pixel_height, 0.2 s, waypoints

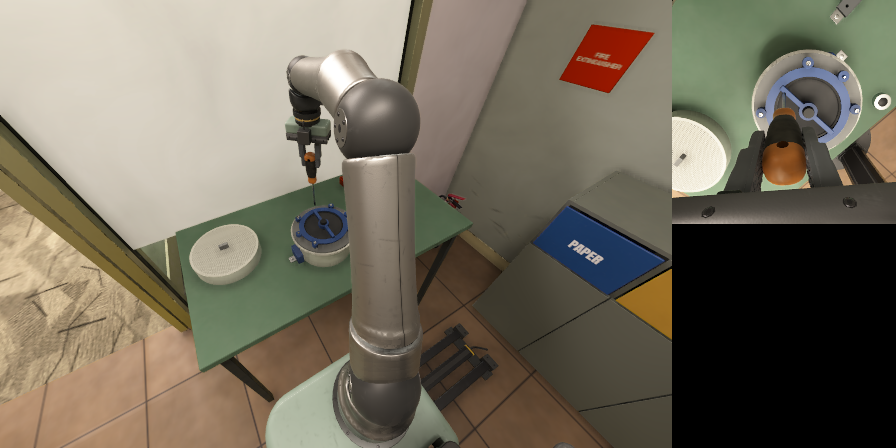R -73 401 625, 0 100 0, 98 0 -22, 31. Base. Camera 723, 0 73 68, 100 0 0

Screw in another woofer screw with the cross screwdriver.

R305163322500446500491 B500500500
